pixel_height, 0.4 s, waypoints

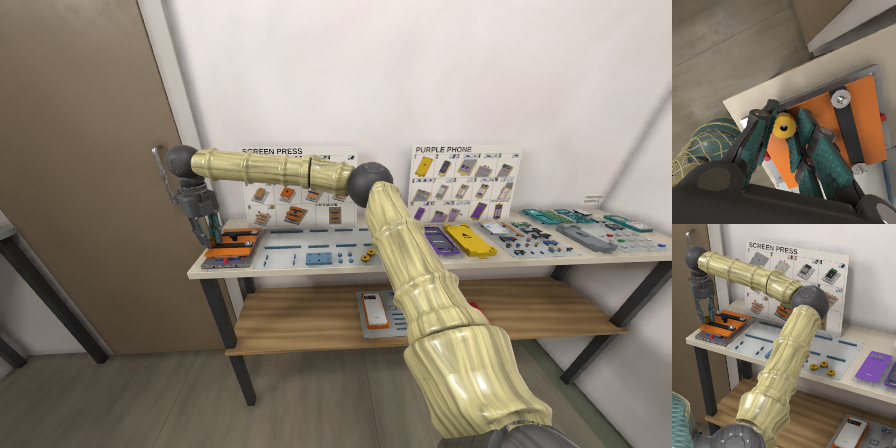R -389 368 588, 0 100 0, 59 0 80, 24. Base. Head -35 28. Camera 433, 0 48 88, 100 0 0

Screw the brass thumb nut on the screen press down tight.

R209237065500552500493 B501500500 E503499
